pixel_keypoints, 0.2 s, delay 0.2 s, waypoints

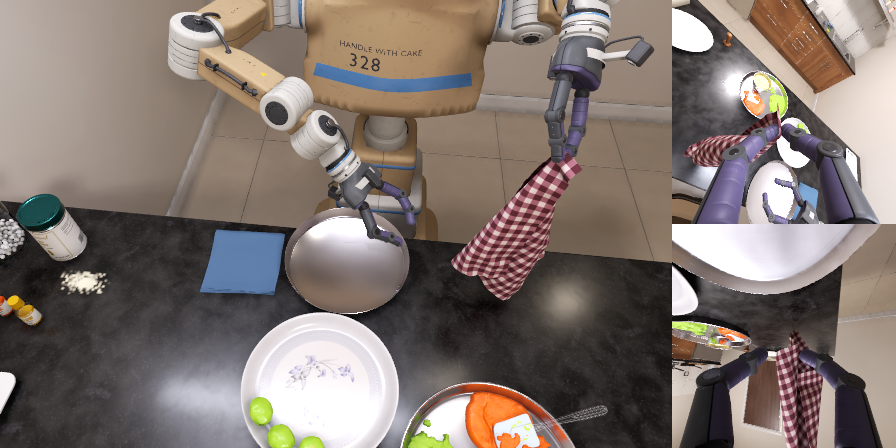R 123 9 893, 68 69 27, 51 -70 50, 37, tips 0 -27 146, 0 26 146. L 302 -98 650, -19 98 1, -73 -14 -67, 0, tips 0 3 147, 0 -10 148. Camera 867, 0 -59 -81

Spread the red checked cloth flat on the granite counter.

R523437500559520501571492499t500499500i500501500 L735267511714394514725399506t500471481i500542471
